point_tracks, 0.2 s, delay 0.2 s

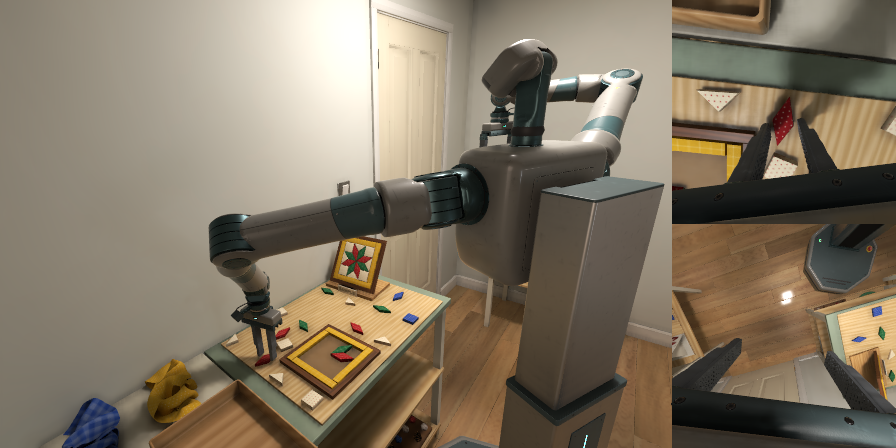R 642 -237 1306, 6 95 32, -92 18 -35, 128. L -228 427 1068, 6 95 31, -89 -9 45, 42. Base. Camera 763, -6 -95 -32
0: (497.2, 133.5, 1.268)
1: (507.7, 162.2, 1.332)
2: (480.4, 166.4, 1.280)
10: (261.0, 321.5, 1.030)
11: (258.5, 350.0, 1.082)
12: (273.4, 355.0, 1.054)
base: (0.000, 0.000, 0.000)

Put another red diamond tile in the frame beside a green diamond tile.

0: (497.4, 133.5, 1.267)
1: (507.8, 162.2, 1.332)
2: (480.5, 166.4, 1.279)
10: (261.0, 322.3, 1.029)
11: (263.3, 352.2, 1.073)
12: (268.5, 354.0, 1.063)
